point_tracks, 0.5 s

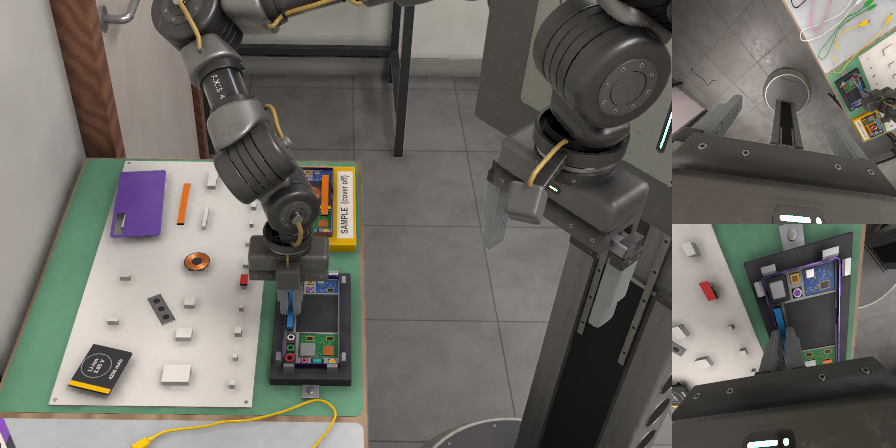R -68 120 1245, -2 74 67, 100 2 1, 7. L 182 40 725, -1 74 67, -63 -52 57, 110. Base. Camera 957, 1 -74 -67
0: (287.8, 245.0, 1.164)
1: (280.4, 303.3, 1.245)
2: (298.8, 303.6, 1.245)
10: (573.0, 159.2, 0.645)
11: (489.7, 229.7, 0.762)
12: (606.5, 312.7, 0.688)
base: (0.000, 0.000, 0.000)

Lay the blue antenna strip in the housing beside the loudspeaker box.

0: (287.8, 245.0, 1.164)
1: (275.3, 303.2, 1.244)
2: (303.8, 303.6, 1.245)
